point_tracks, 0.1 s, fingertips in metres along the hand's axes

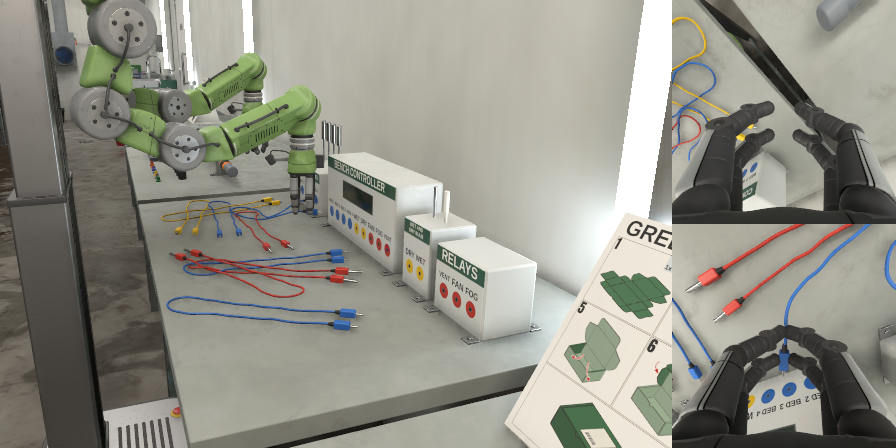R -82 -40 1449, 0 96 29, 4 -29 96, 0, tips 19 -4 147, 18 7 147, -18 11 146, -18 -12 146. L -260 -242 1872, 0 96 29, 36 -27 89, 22, tips 18 19 147, 18 -19 147, -18 -19 147, -18 19 147. Base. Camera 454, 0 -96 -29
0: (301.5, 159.5, 1.414)
1: (301.8, 208.2, 1.439)
2: (302.5, 206.1, 1.458)
3 thumb: (0.019, -0.004, 0.147)
4 index: (0.018, 0.007, 0.147)
5 middle: (-0.018, 0.011, 0.146)
6 ring: (-0.018, -0.012, 0.146)
10: (252.7, 110.0, 1.837)
11: (257.3, 146.8, 1.890)
12: (251.1, 148.8, 1.853)
13 thumb: (0.018, 0.019, 0.147)
14 index: (0.018, -0.019, 0.147)
15 middle: (-0.018, -0.019, 0.147)
16 ring: (-0.018, 0.019, 0.147)
base: (0.000, 0.000, 0.000)

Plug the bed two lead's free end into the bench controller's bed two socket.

0: (305.6, 161.1, 1.424)
1: (307.0, 209.3, 1.450)
2: (305.1, 207.3, 1.468)
3 thumb: (0.019, 0.019, 0.134)
4 index: (0.018, -0.024, 0.128)
5 middle: (-0.018, -0.018, 0.130)
6 ring: (-0.018, 0.016, 0.130)
10: (252.8, 110.1, 1.837)
11: (257.4, 146.9, 1.891)
12: (251.1, 148.9, 1.853)
